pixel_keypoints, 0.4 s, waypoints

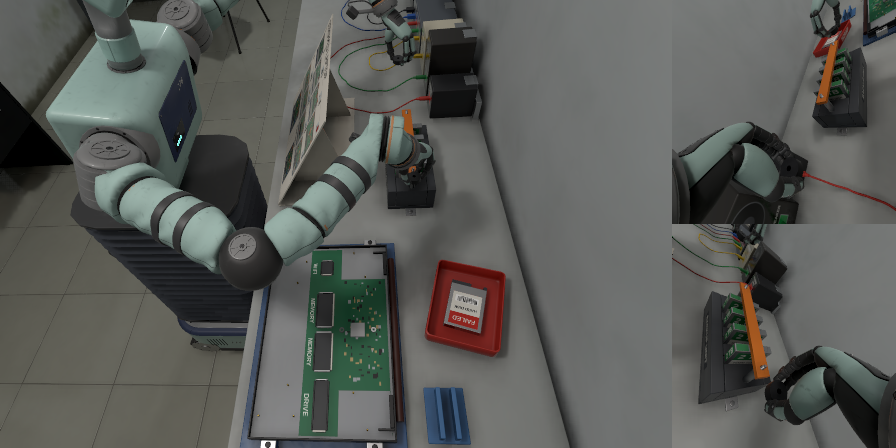R 165 -99 817, 10 57 81, 78 -55 29, 20, tips 12 22 104, 20 55 105, 5 55 105. L 165 -435 1021, 10 57 81, -77 -47 42, 21, tips 13 -21 104, 20 -54 106, 6 -55 105. Base. Camera 743, -9 -58 -81

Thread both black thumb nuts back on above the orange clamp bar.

R582345503575418502579406503t501511497i499493498m500497499 L568170419560246421571246433t501489497i499507498m500504498 B500500500
